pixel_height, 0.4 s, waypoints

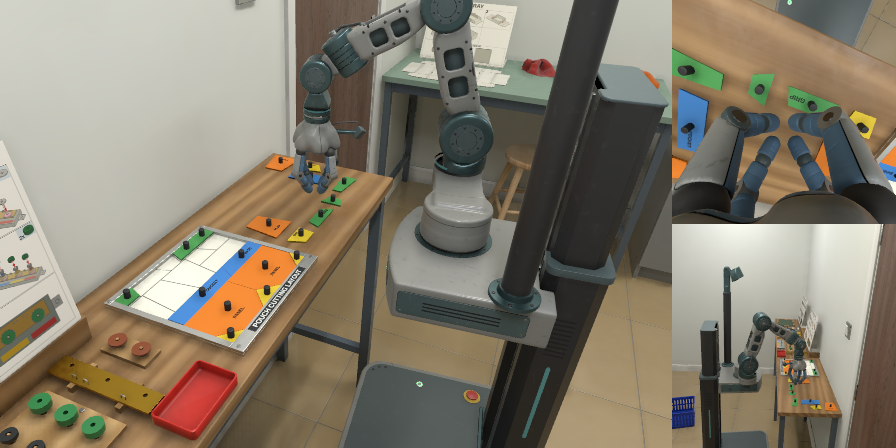R -30 565 1096, -1 100 0, -73 -1 -68, 21, tips 0 -20 158, 20 0 158, 0 20 157, -20 0 157. Base. Camera 634, 2 53 85, 100 -3 0

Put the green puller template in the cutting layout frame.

R332177069500511499501t500501499i500500500m500500500r500500500 B500500500
